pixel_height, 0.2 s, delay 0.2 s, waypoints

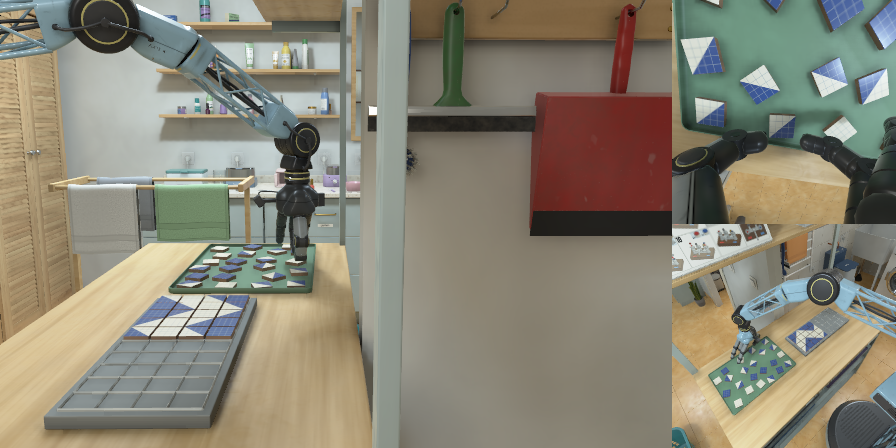R -92 316 1316, -1 100 4, -20 -4 98, 38, tips 0 -32 158, 30 124 157, 0 30 160, -30 124 157. Camera 364, 0 18 98, 100 0 0

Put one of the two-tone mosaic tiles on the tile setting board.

R297267018500500500499t500500500i500500500m500500500r500500500
